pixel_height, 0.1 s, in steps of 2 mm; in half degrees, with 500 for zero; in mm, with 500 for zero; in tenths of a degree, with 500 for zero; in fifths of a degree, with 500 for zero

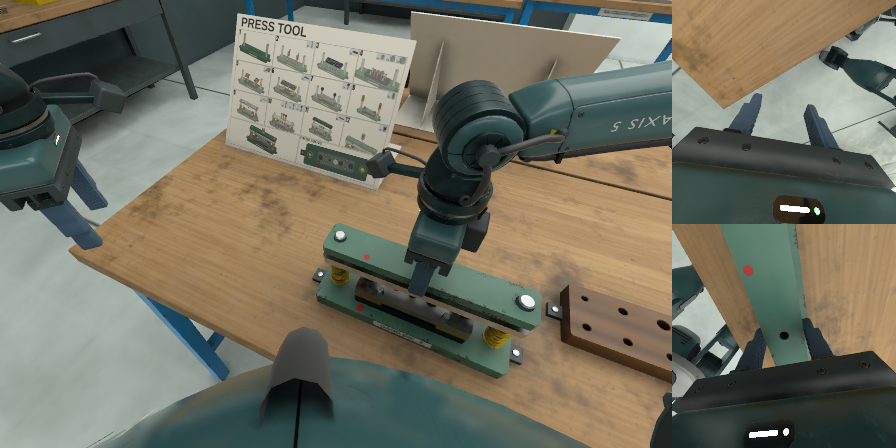R 117 350 235, 0 100 0, 42 0 91, 50. L -302 283 265, 0 100 0, 37 0 -93, 60. Base. Head -5 48. Camera 1326, 0 74 67, 100 0 0

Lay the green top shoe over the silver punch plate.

R423269487500500500510 L090217521 B500500500
